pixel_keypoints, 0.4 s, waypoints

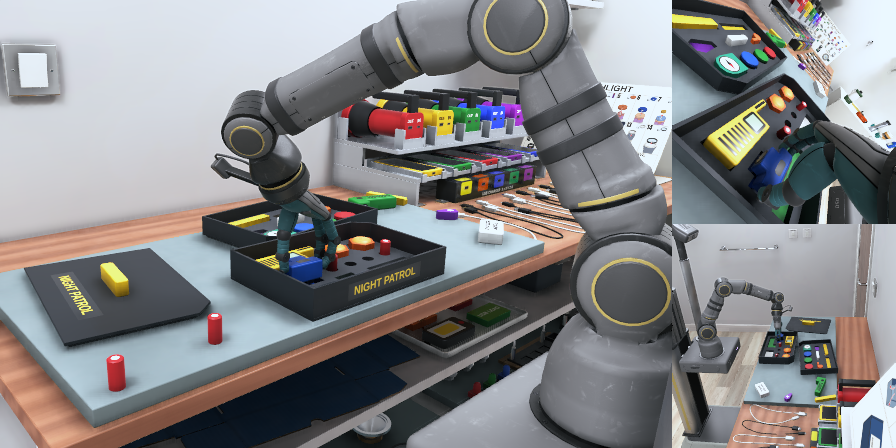R -45 52 842, -9 97 24, 73 -10 68, 50, tips 13 7 104, 18 70 105, 4 70 105. Base. Camera 360, 4 -96 -29

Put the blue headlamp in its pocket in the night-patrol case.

R474428497453559506482550496t501516499i500490499m500493499 B500500500
